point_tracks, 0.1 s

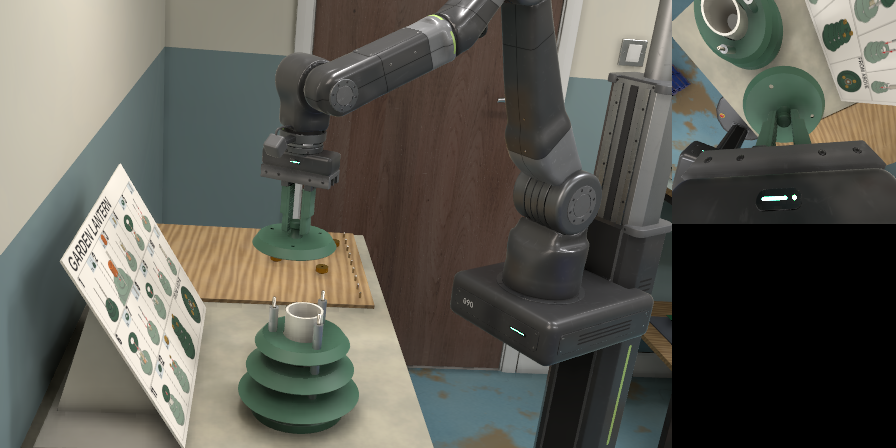R -62 0 1263, -9 93 34, -94 -20 29, 19. Base. Camera 1478, 9 -94 -34
0: (300.9, 148.7, 1.222)
1: (306.7, 225.7, 1.257)
2: (283.6, 220.8, 1.269)
base: (0.000, 0.000, 0.000)

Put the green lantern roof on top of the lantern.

0: (305.3, 152.6, 1.161)
1: (309.0, 232.4, 1.200)
2: (289.9, 229.8, 1.204)
